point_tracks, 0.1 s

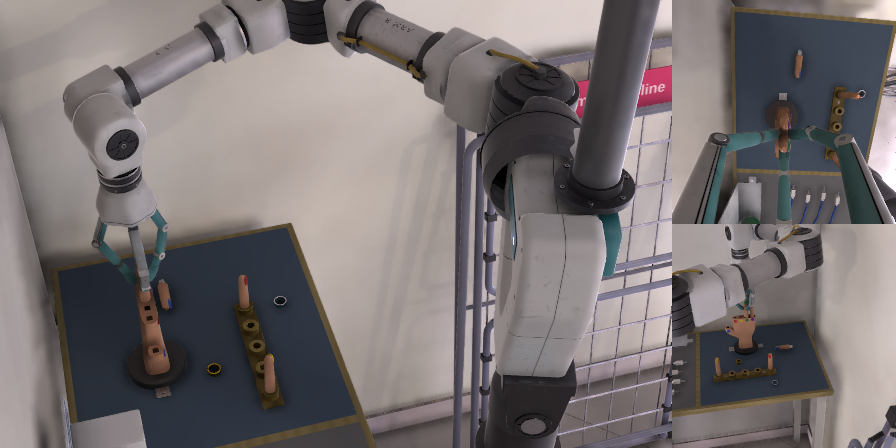R -296 85 1620, 2 72 69, 98 11 -14, 11, tips 0 -13 199, 11 6 199, -9 5 200. Base. Camera 1357, 0 -73 -68
0: (129.4, 221.9, 1.536)
1: (131.9, 277.2, 1.622)
2: (151.0, 279.5, 1.617)
3: (0.000, -0.013, 0.199)
4: (0.011, 0.006, 0.199)
5: (-0.009, 0.005, 0.200)
base: (0.000, 0.000, 0.000)

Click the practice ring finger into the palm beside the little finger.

0: (128.5, 219.6, 1.533)
1: (130.4, 274.9, 1.619)
2: (150.1, 277.5, 1.615)
3: (0.000, -0.014, 0.199)
4: (0.012, 0.006, 0.199)
5: (-0.010, 0.005, 0.199)
